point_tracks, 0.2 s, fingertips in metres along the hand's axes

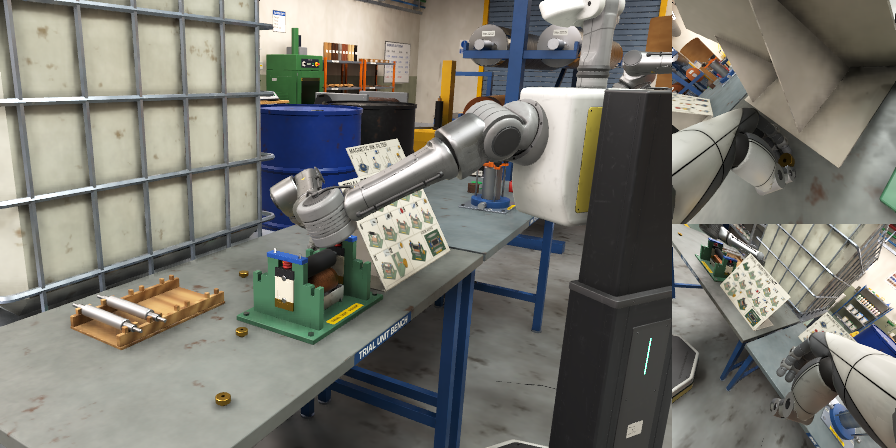R 803 -262 1760, -2 96 26, -99 -6 16, 34, tips 14 26 134, 25 76 136, 7 76 136, -11 76 131. L -36 109 1603, -2 97 26, -82 13 -56, 16, tips 16 -37 133, 24 -69 135, 5 -68 134, -11 -44 66. Base. Camera 539, 2 -97 -26
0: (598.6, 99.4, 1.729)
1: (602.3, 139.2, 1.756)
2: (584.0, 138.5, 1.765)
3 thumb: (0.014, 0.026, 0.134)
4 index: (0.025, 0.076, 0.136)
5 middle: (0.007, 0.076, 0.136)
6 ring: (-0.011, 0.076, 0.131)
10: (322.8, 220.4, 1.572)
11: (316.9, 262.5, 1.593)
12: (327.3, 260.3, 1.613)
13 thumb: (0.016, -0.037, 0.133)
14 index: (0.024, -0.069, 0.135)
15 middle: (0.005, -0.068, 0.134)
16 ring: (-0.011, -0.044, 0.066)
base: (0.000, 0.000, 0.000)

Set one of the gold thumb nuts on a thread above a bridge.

3 thumb: (0.015, 0.026, 0.134)
10: (322.9, 216.7, 1.569)
11: (319.1, 258.4, 1.594)
12: (325.4, 257.2, 1.606)
13 thumb: (0.020, -0.072, 0.116)
14 index: (0.023, -0.049, 0.127)
15 middle: (0.006, -0.050, 0.126)
16 ring: (-0.011, -0.045, 0.063)
